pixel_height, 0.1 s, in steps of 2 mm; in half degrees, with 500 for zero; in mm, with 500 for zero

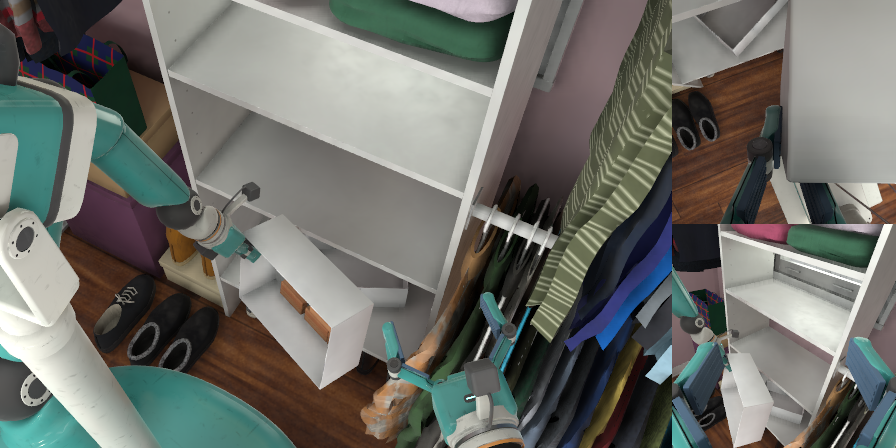R 117 664 335, -24 7 97, 96 -15 25, 96. L -145 1114 684, 40 90 19, 63 -11 -77, 2. Camera 1937, 1 83 56, 100 -1 0

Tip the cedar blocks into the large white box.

R436311636 L239259397496472501498
